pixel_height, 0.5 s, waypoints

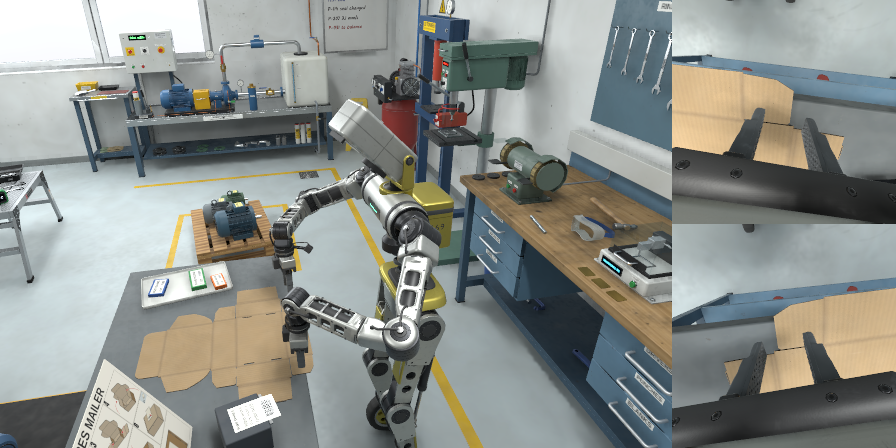R -196 943 1378, 4 99 -10, 32 -10 -94, 44. L -127 943 1021, 0 99 11, 6 11 -99, 44. Base. Camera 1007, -1 46 89, 100 3 0

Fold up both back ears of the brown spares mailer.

R289297013500515500500 L301367014500485501500 B500500500
